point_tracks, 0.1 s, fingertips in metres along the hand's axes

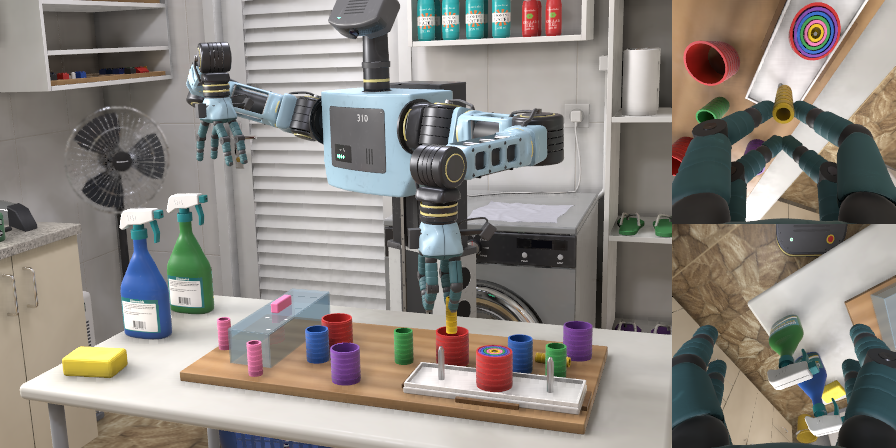R -259 -152 1934, 4 98 21, 61 14 -78, 112, tips 19 -66 131, 19 66 131, -19 66 131, -19 -66 131. L 167 125 1382, 4 98 21, 9 21 -97, 12, tips 19 14 130, 19 -15 131, -19 -7 130, -19 4 131. Base. Camera 1414, -4 -98 -21
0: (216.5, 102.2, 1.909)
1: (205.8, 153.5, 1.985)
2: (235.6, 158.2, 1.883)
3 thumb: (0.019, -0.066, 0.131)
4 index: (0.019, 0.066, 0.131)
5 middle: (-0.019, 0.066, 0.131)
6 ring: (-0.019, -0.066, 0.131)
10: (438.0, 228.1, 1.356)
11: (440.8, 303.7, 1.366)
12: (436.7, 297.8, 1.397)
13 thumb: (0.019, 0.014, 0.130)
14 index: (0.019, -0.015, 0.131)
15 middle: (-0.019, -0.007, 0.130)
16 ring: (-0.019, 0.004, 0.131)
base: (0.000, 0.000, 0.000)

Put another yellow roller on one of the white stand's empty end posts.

0: (216.4, 102.2, 1.909)
1: (205.8, 153.5, 1.986)
2: (235.5, 158.2, 1.883)
10: (484.8, 230.2, 1.328)
11: (486.7, 306.2, 1.344)
12: (483.9, 302.3, 1.363)
13 thumb: (0.019, 0.003, 0.126)
14 index: (0.019, 0.002, 0.123)
15 middle: (-0.019, 0.007, 0.123)
16 ring: (-0.019, -0.011, 0.122)
